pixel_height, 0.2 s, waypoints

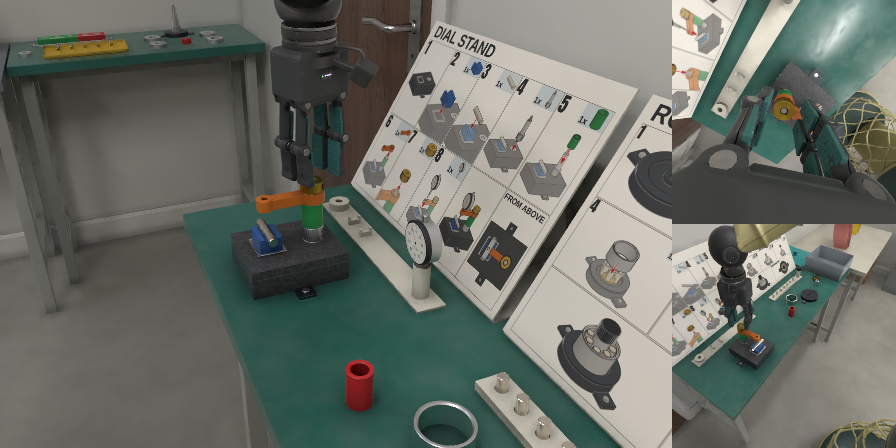R -31 310 736, 0 100 1, -72 1 -69, 38. Camera 460, 0 48 88, 100 1 0

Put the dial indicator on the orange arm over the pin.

R344153169500512500500
